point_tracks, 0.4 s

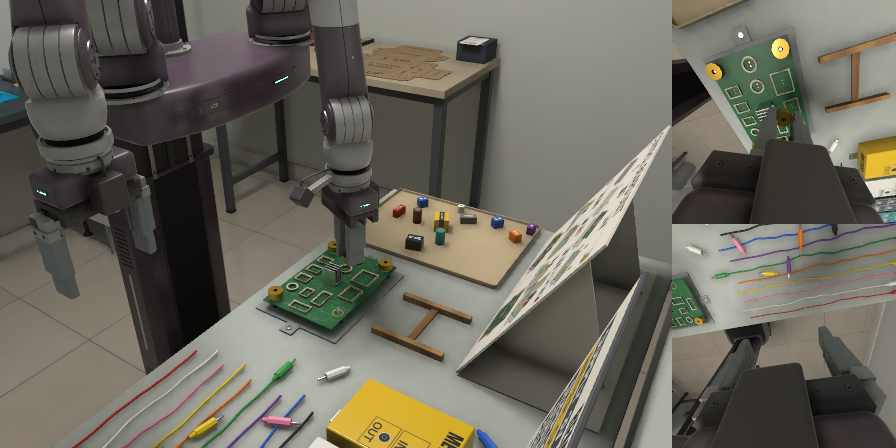R -256 42 668, 2 87 50, -57 42 -71, 94. L 22 45 957, 3 86 50, 47 43 -77, 22. Base. Camera 606, -2 -87 -50
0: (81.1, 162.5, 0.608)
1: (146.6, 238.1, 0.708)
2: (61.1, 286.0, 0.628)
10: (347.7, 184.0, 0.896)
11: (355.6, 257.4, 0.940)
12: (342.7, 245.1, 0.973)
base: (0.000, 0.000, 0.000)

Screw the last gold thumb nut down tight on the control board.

0: (81.0, 162.4, 0.608)
1: (146.5, 237.9, 0.709)
2: (61.1, 285.9, 0.628)
10: (334.1, 210.4, 0.849)
11: (341.5, 281.7, 0.903)
12: (330.7, 277.6, 0.914)
